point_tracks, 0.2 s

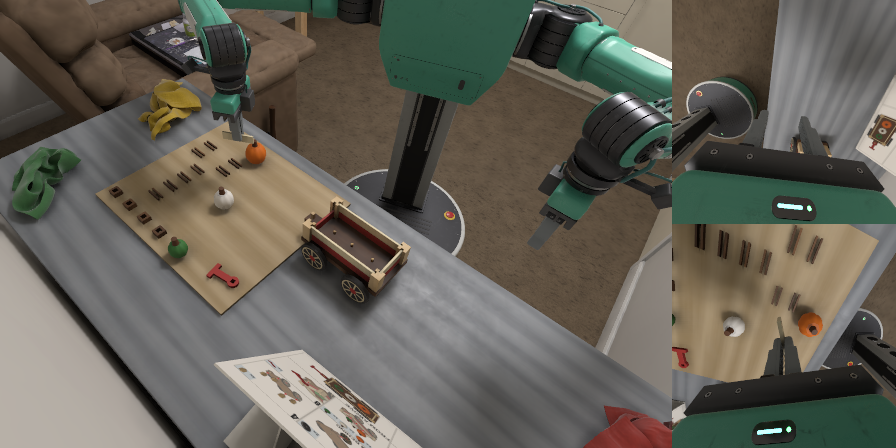R -226 -207 907, -6 63 78, 18 -76 63, 4. L 344 13 654, -8 63 78, -66 55 -51, 46. Camera 724, 6 -63 -78
0: (229.3, 86.1, 0.814)
1: (235.2, 136.1, 0.899)
2: (238.6, 129.8, 0.914)
10: (583.8, 179.2, 0.561)
11: (534.5, 242.0, 0.637)
12: (549.9, 219.9, 0.671)

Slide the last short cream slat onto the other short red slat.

0: (242.6, 95.4, 0.795)
1: (248.6, 145.3, 0.881)
2: (249.9, 139.6, 0.894)
10: (584.1, 179.3, 0.561)
11: (534.6, 242.1, 0.637)
12: (550.0, 220.0, 0.671)
